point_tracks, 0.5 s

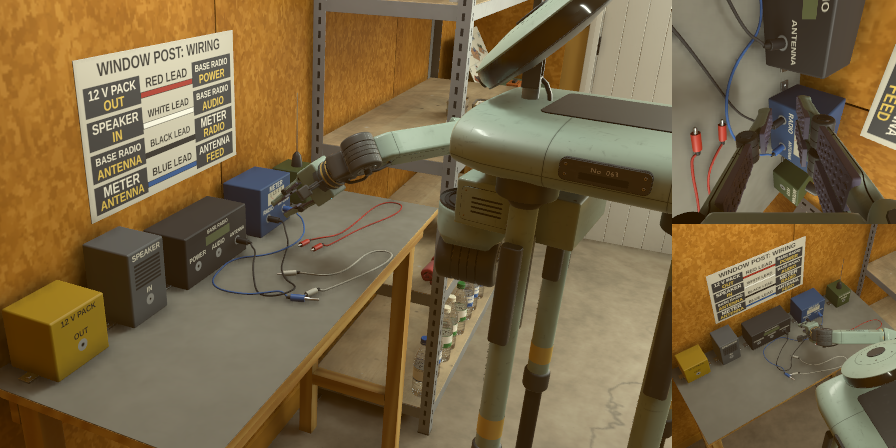R -108 -43 1518, -64 39 66, -56 -83 -6, 24. Base. Camera 1531, 3 -92 -39
0: (320.2, 180.3, 1.439)
1: (291.6, 211.6, 1.519)
2: (280.4, 195.2, 1.517)
base: (0.000, 0.000, 0.000)

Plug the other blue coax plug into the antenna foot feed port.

0: (314.0, 185.9, 1.383)
1: (287.5, 222.8, 1.459)
2: (270.7, 215.5, 1.436)
